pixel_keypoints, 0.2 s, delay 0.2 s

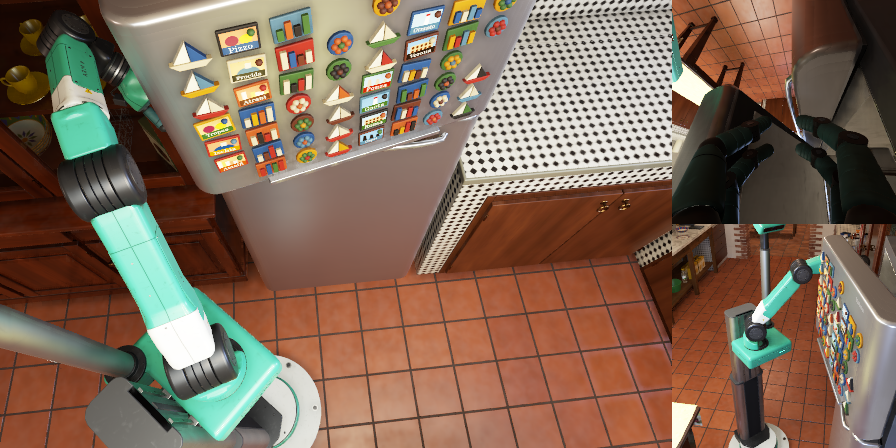R -301 -227 935, 69 39 61, 8 -88 47, 26, tips 18 -21 146, 18 21 147, -18 21 147, -18 -21 146. Camera 2117, 0 -43 -90

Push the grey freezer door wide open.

R312286508363350503369322507t500500500i500500500m500500500r500499500
